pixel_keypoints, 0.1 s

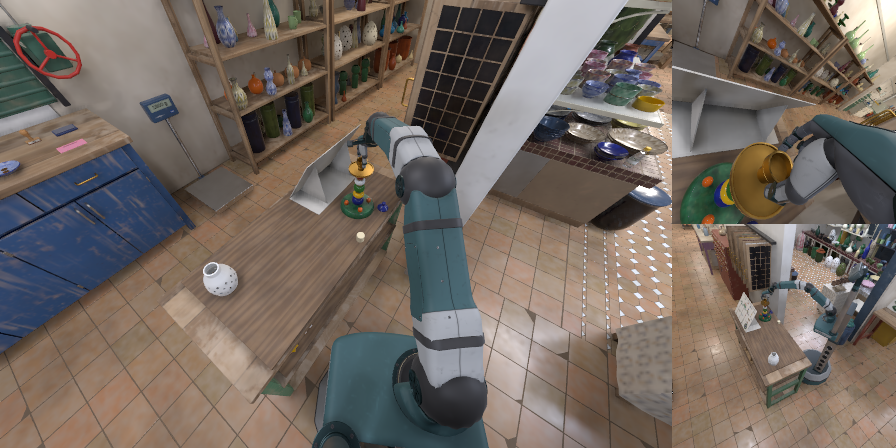R 105 -259 911, 0 62 79, -9 -78 62, 29, tips 11 16 125, 20 76 126, 6 44 70. Base. Head 7 52. Camera 847, 0 -62 -79

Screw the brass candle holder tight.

R528363500526408504524399496t482509500i517492500m500500499 B500500500
